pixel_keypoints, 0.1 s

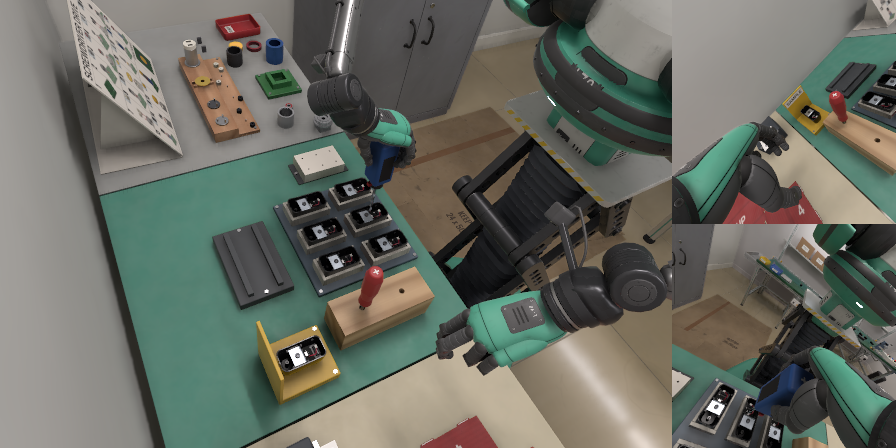R 85 -129 850, -2 52 85, 92 -32 22, 36, tips 12 21 124, 22 71 125, 5 73 125, -13 65 122, -27 67 109. L 185 163 622, -11 57 82, 97 -10 20, 54, tips 15 -12 124, 23 -81 125, 6 -81 126, -10 -40 66, -21 -40 59. Base. Camera 1584, 11 -59 -80

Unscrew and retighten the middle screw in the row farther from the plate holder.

R551324500534398501553390498t506541484i499477493m499484495r501499500l500500500 L669620500658669501607681499t500501500i500500500l500500500 B500500500
